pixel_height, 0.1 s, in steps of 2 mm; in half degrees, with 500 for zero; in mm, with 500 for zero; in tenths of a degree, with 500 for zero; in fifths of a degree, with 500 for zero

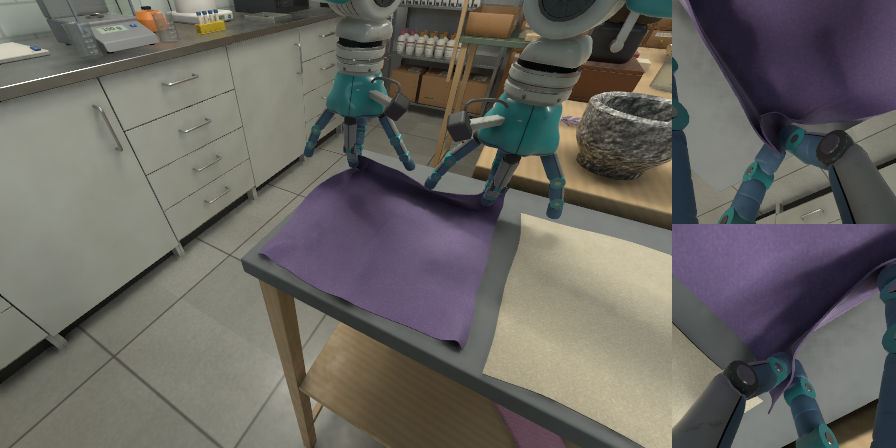R 200 231 317, -2 100 0, 39 1 92, 0, tips 0 -2 124, 75 0 122, 0 5 127, -75 0 122. L 29 231 416, -1 100 -1, -30 -1 -95, 0, tips 0 5 124, 85 0 118, 0 -8 124, -75 0 122. Base. Head 11 41. Camera 1124, 0 66 75, 100 0 0

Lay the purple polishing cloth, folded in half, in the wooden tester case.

R488195445500500500500t500526479i501500500m500456462r500500500 L355158445500500500500t500487492i500500500m500520488r500500500 B500500500 E500500
